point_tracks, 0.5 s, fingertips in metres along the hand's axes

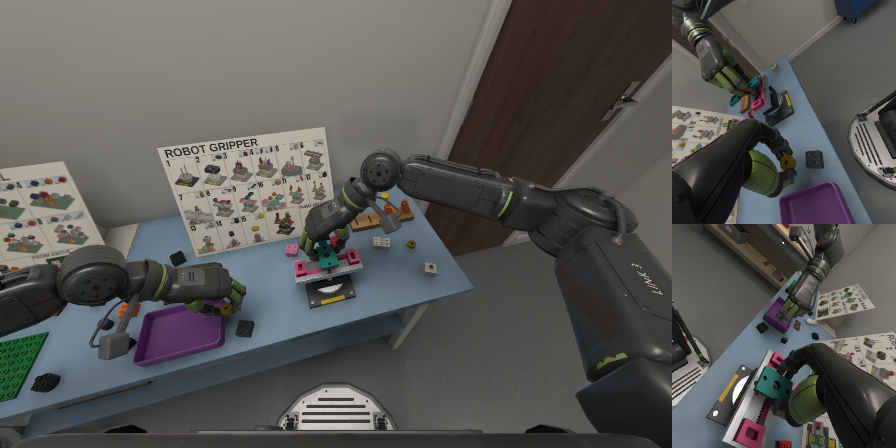R -22 61 534, -2 66 75, -97 16 -16, 34, tips 14 23 124, 24 71 125, 7 72 125, -10 43 56, -22 42 50. L -230 174 496, 0 65 76, -92 30 -26, 16, tips 16 -32 124, 24 -62 124, 7 -63 125, -10 -43 56, -22 -42 51. Base. Head 0 49. Camera 1403, 0 -66 -75
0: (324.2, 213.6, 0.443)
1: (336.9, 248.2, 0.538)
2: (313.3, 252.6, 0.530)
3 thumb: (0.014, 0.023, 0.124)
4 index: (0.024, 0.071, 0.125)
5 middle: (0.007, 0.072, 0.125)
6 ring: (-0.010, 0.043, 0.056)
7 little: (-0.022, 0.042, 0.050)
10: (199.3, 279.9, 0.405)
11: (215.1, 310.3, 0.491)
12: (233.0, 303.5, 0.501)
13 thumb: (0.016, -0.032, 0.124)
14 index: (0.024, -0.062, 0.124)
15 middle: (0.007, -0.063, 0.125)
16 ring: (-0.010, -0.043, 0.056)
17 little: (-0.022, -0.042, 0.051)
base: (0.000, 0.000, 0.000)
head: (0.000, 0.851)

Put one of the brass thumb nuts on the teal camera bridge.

0: (324.4, 217.6, 0.452)
1: (333.8, 251.7, 0.545)
2: (316.9, 254.7, 0.539)
3 thumb: (0.019, 0.054, 0.113)
4 index: (0.021, 0.054, 0.121)
5 middle: (0.005, 0.057, 0.120)
6 ring: (-0.011, 0.042, 0.056)
7 little: (-0.021, 0.041, 0.051)
10: (199.3, 279.9, 0.405)
11: (218.9, 308.8, 0.493)
12: (229.2, 304.9, 0.499)
13 thumb: (0.017, -0.052, 0.117)
14 index: (0.022, -0.052, 0.121)
15 middle: (0.007, -0.053, 0.120)
head: (-0.002, 0.850)
